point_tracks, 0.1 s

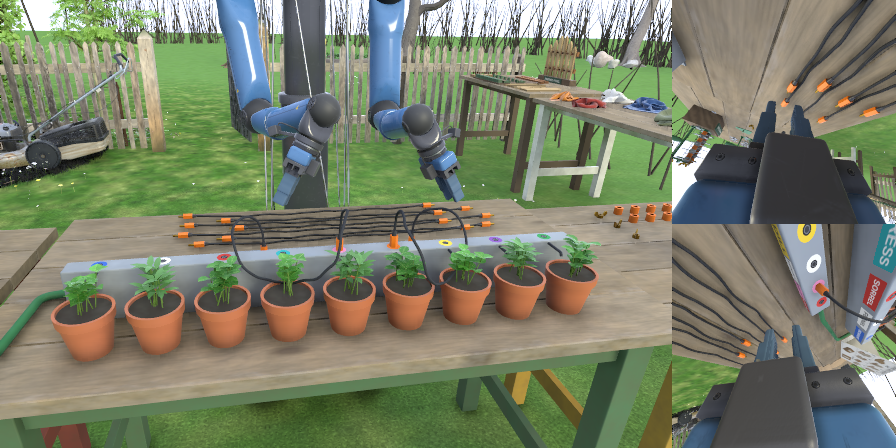R -126 -59 1079, -45 88 14, -9 11 -99, 24. L 304 -76 1201, 48 78 39, -40 -20 89, 24. Base. Camera 518, 2 -91 -40
0: (303.2, 150.8, 1.062)
1: (282.6, 197.0, 1.101)
2: (278.6, 198.1, 1.057)
10: (434.1, 154.6, 1.154)
11: (447.3, 192.5, 1.221)
12: (458.1, 194.9, 1.181)
base: (0.000, 0.000, 0.000)

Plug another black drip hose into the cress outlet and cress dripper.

0: (296.2, 159.2, 1.086)
1: (270.7, 200.9, 1.124)
2: (268.4, 203.4, 1.081)
10: (436.5, 160.4, 1.169)
11: (453.9, 193.8, 1.238)
12: (463.3, 197.4, 1.197)
